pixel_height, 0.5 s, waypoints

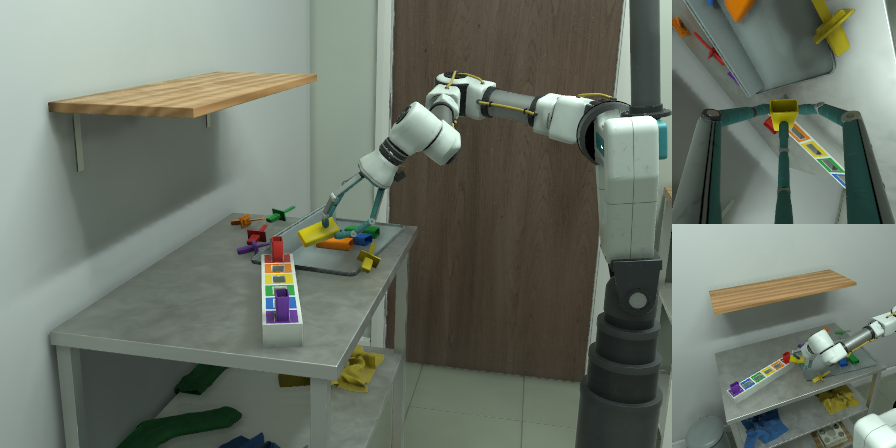R -12 448 1593, -62 78 14, 15 29 -94, 31, tips 0 -28 199, 23 15 199, -9 5 195. Base. Camera 567, 0 27 96, 100 -1 0

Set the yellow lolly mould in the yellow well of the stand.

R313224139569410500484t499513497i490482495m500500500 B500500500
